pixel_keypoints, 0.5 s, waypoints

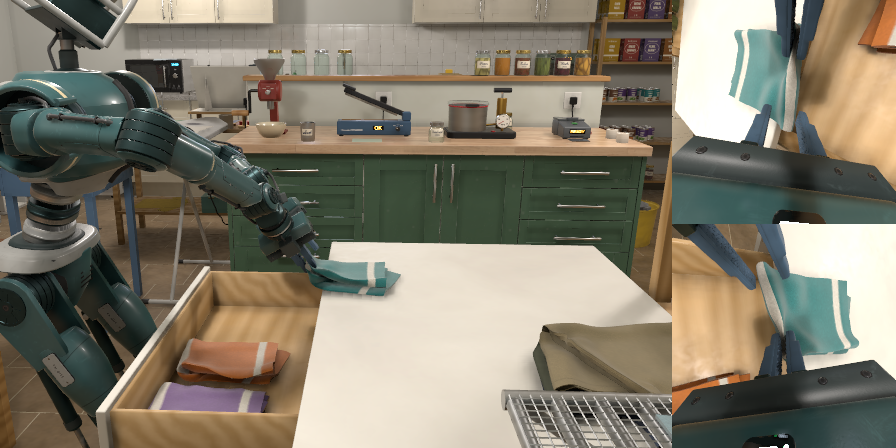R -61 89 1340, 44 65 62, 87 -48 -12, 8. L -69 64 1426, 61 79 -9, -77 62 17, 36. Base. Camera 1312, 0 -96 -28

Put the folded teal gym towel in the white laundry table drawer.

R444506500467562500476555500 L421494505455554502469522498
